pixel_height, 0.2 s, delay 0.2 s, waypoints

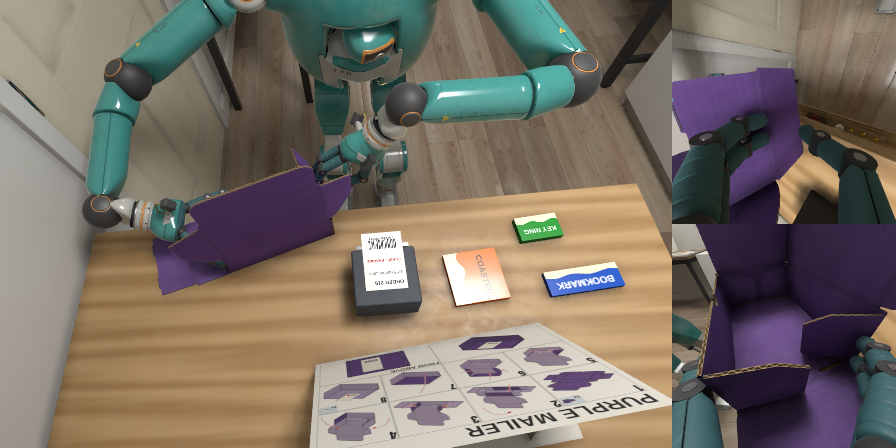R -290 757 379, 91 42 1, 1 1 -100, 126, tips 0 -82 141, 12 83 141, -12 81 143. L -63 710 452, -60 79 -12, 79 61 9, 33, tips 0 25 146, 12 -26 147, -12 -23 146. Base. Camera 789, -7 89 45, 100 8 0

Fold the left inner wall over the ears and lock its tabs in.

R228225032500496500500t500500500i500469510m500500500 L328183075500499498506t500500500i500502500m500485504 B500500500
